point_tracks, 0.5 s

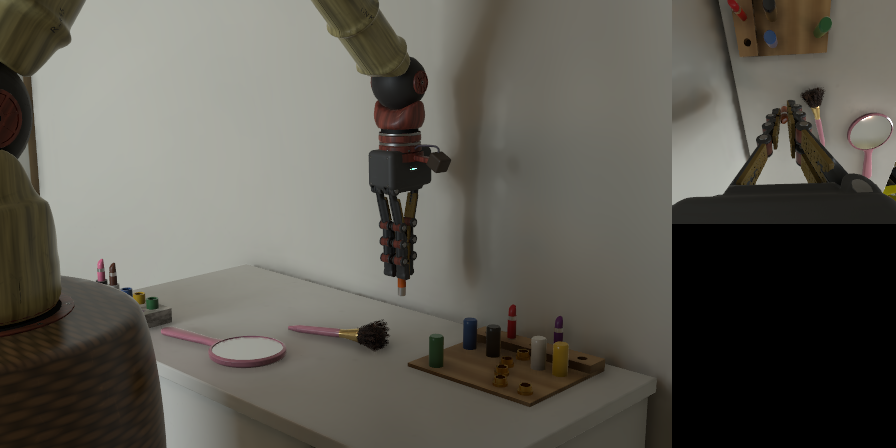R 101 62 1444, 3 98 20, -72 16 -67, 10. Base. Camera 477, -1 -98 -21
0: (399.7, 186.0, 1.419)
1: (407.4, 261.2, 1.454)
2: (394.1, 264.9, 1.434)
base: (0.000, 0.000, 0.000)

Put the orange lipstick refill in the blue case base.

0: (306.5, 182.4, 1.462)
1: (314.7, 255.7, 1.496)
2: (302.1, 258.7, 1.478)
